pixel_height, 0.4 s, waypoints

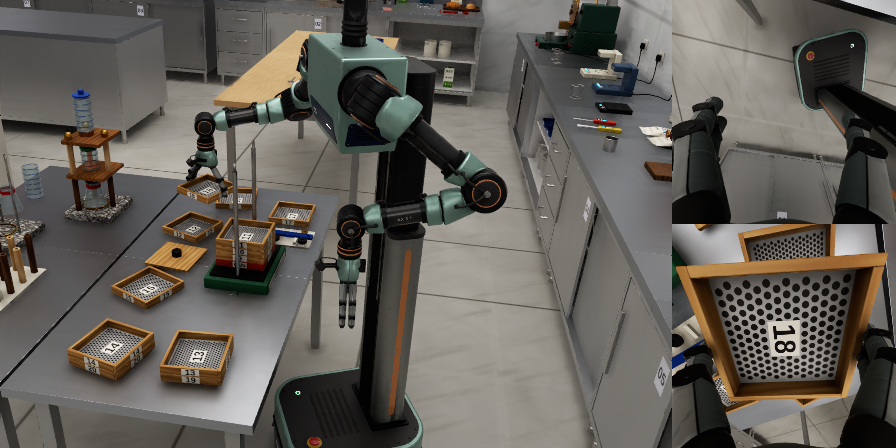R -410 933 2076, -1 100 1, -82 -1 57, 126, tips 0 -82 141, 12 82 141, -12 82 141. L 67 922 1364, 0 100 0, 0 0 100, 126, tips 0 75 145, 12 -74 147, -12 -74 147. Base. Camera 1085, 2 45 89, 100 -4 0

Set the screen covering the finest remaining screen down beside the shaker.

R216173196499506500500t500528509i500479508m500476508 L345304163500500500500 B500500500
